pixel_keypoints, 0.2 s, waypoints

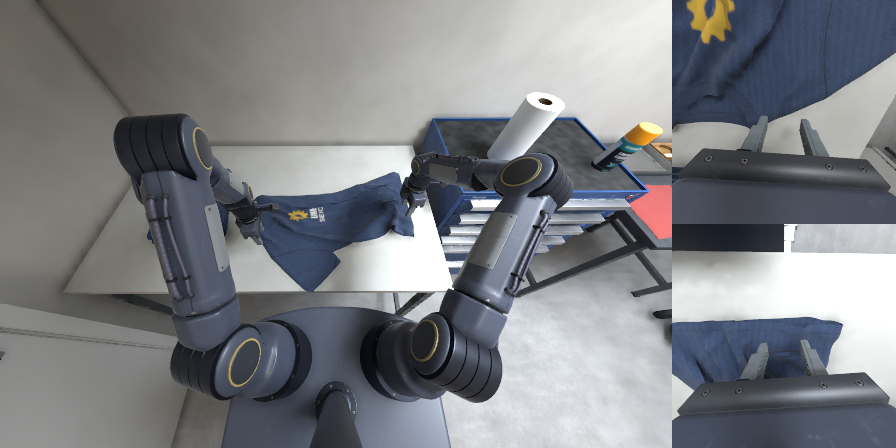R 278 -62 881, 0 54 84, 10 84 -54, 46. L -277 42 816, 0 54 84, 11 84 -54, 46. Base. Head 0 57. Camera 1588, 0 -54 -84

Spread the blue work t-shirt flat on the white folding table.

R577449515567470513570489513 L417493516427531514427508513
